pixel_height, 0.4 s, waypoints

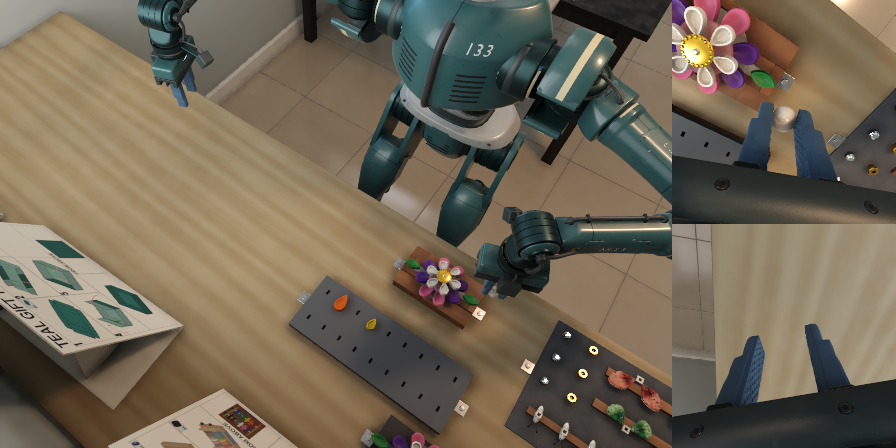R -329 804 794, -1 100 0, -24 -1 -97, 37. L 302 842 341, 0 100 -1, 96 0 -29, 20. Base. Camera 962, 1 87 50, 100 -1 0

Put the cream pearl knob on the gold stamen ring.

R186093158 L459268122500432501494 B500500500
